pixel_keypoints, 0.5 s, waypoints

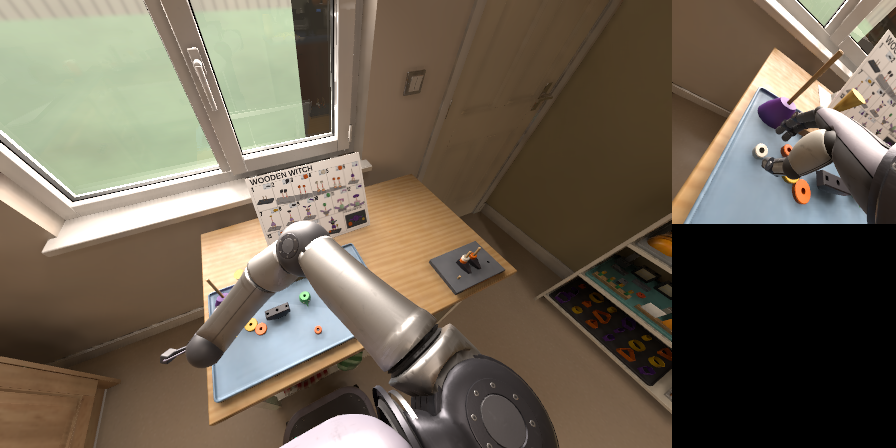R -312 285 625, -20 66 72, -13 -75 65, 36, tips 12 15 104, 20 64 106, 5 64 105, -9 34 55. Base. Head -23 49. Camera 720, 0 -66 -75

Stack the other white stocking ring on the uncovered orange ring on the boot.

R386632564391673552394639557t500500500i500500500m500500500r500500500 B500500500 E500500
